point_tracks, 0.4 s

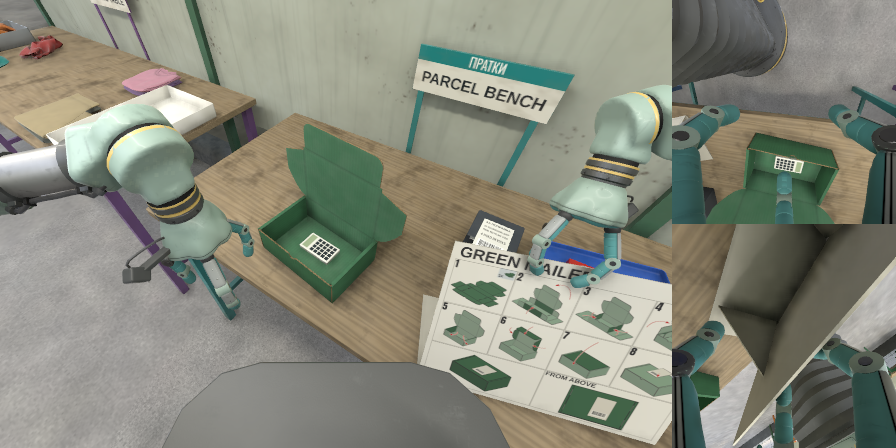R 359 73 488, -24 91 34, -23 29 -93, 78, tips 0 -74 147, 30 17 146, -29 17 146. L -187 85 491, 9 70 71, -100 6 7, 100, tips 0 58 147, 50 -29 147, -50 -28 147. Base. Head 0 48. Camera 661, 0 -67 -75
0: (591.4, 199.2, 0.447)
1: (540.4, 255.8, 0.534)
2: (567.7, 281.4, 0.442)
3: (0.000, -0.074, 0.147)
4: (0.030, 0.017, 0.146)
5: (-0.029, 0.017, 0.146)
10: (190.8, 223.8, 0.405)
11: (187.8, 275.8, 0.495)
12: (258.0, 272.2, 0.487)
13: (0.000, 0.058, 0.147)
14: (0.050, -0.029, 0.147)
15: (-0.050, -0.028, 0.147)
base: (0.000, 0.000, 0.000)
head: (0.000, 0.838)

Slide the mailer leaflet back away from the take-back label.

0: (591.5, 199.2, 0.447)
1: (543.4, 258.5, 0.522)
2: (563.7, 277.6, 0.454)
3: (0.000, -0.033, 0.147)
5: (-0.030, 0.017, 0.146)
10: (190.7, 223.8, 0.405)
11: (188.0, 275.8, 0.495)
12: (257.8, 272.2, 0.487)
13: (0.000, 0.059, 0.147)
15: (-0.050, -0.029, 0.147)
